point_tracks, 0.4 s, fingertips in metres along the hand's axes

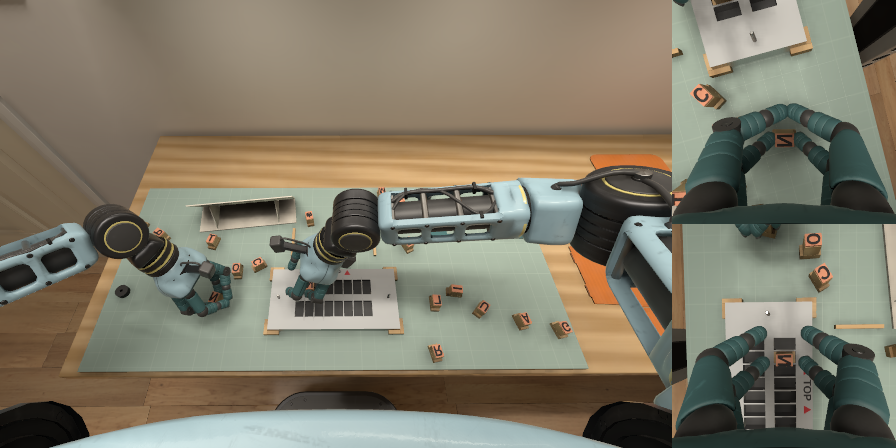R -67 105 599, -43 49 76, 0 -84 54, 33, tips 19 -25 131, 19 25 131, -19 24 131, -19 -24 131. L -221 139 600, 40 59 70, -27 81 -53, 0, tips 19 9 128, 19 -3 126, -19 -16 131, -19 17 131. Base. Head 0 57. Camera 1429, 0 -54 -84
0: (325.3, 251.3, 0.508)
1: (299.1, 291.5, 0.585)
2: (300.7, 265.2, 0.614)
3 thumb: (0.019, -0.025, 0.131)
4 index: (0.019, 0.025, 0.131)
5 middle: (-0.019, 0.024, 0.131)
6 ring: (-0.019, -0.024, 0.131)
10: (170.3, 264.9, 0.516)
11: (216.5, 301.2, 0.595)
12: (221.3, 291.4, 0.605)
13 thumb: (0.019, 0.009, 0.128)
14 index: (0.019, -0.003, 0.126)
15 middle: (-0.019, -0.016, 0.131)
16 ring: (-0.019, 0.017, 0.131)
base: (0.000, 0.000, 0.000)
head: (0.000, 1.001)

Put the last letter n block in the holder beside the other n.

0: (351.1, 219.5, 0.516)
1: (322.7, 264.5, 0.591)
2: (322.0, 239.7, 0.620)
5 middle: (-0.019, 0.025, 0.131)
10: (168.4, 255.9, 0.480)
11: (215.6, 299.1, 0.556)
12: (224.5, 280.3, 0.575)
13 thumb: (0.019, 0.016, 0.131)
14 index: (0.019, -0.016, 0.131)
15 middle: (-0.019, -0.017, 0.131)
16 ring: (-0.019, 0.015, 0.131)
